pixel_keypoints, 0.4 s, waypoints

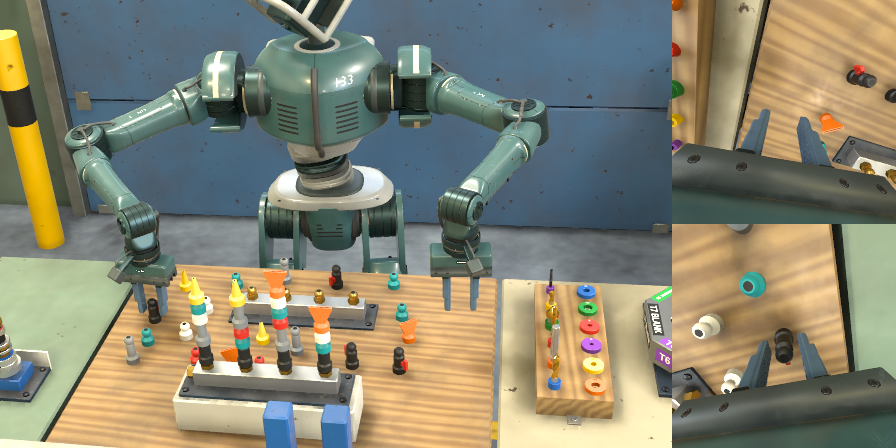R -376 171 2000, 5 85 52, -97 -9 24, 36. L 233 148 1827, 6 86 51, -100 2 8, 36. Base. Camera 1179, -6 -86 -51

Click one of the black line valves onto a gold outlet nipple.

R309553501329628502307623501 L623535500 B500500500
